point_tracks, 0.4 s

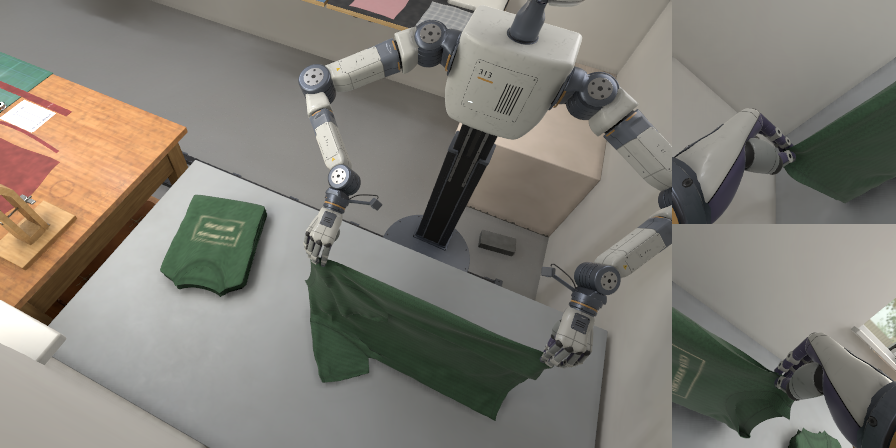R -36 97 1124, -19 81 55, -33 48 -82, 1, tips 13 37 125, 21 52 126, 2 53 126, -13 49 122, -28 49 109. L 510 322 1003, -23 79 56, 41 -45 80, 0, tips 17 -38 125, 22 -52 126, 9 -52 126, -13 -47 122, -28 -49 109. Base. Camera 1299, 4 -54 -84
0: (330.1, 222.7, 1.058)
1: (323.1, 256.7, 1.133)
2: (320.4, 260.9, 1.116)
3: (0.013, 0.037, 0.125)
4: (0.021, 0.052, 0.126)
5: (0.002, 0.053, 0.126)
6: (-0.013, 0.049, 0.122)
7: (-0.028, 0.049, 0.109)
10: (573.7, 323.6, 0.935)
11: (546.3, 353.5, 1.011)
12: (546.3, 359.3, 0.995)
13: (0.017, -0.038, 0.125)
14: (0.022, -0.052, 0.126)
15: (0.009, -0.052, 0.126)
16: (-0.013, -0.047, 0.122)
17: (-0.028, -0.049, 0.109)
base: (0.000, 0.000, 0.000)

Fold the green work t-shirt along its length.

0: (333.1, 219.7, 1.085)
1: (326.5, 252.6, 1.161)
2: (324.0, 256.6, 1.145)
3: (0.021, 0.079, 0.100)
4: (0.018, 0.027, 0.114)
5: (0.005, 0.040, 0.119)
6: (-0.012, 0.047, 0.121)
10: (571.4, 318.3, 0.962)
11: (544.9, 347.1, 1.039)
12: (544.7, 352.7, 1.023)
13: (0.021, -0.081, 0.100)
14: (0.018, -0.025, 0.112)
15: (0.005, -0.038, 0.118)
16: (-0.013, -0.047, 0.121)
base: (0.000, 0.000, 0.001)
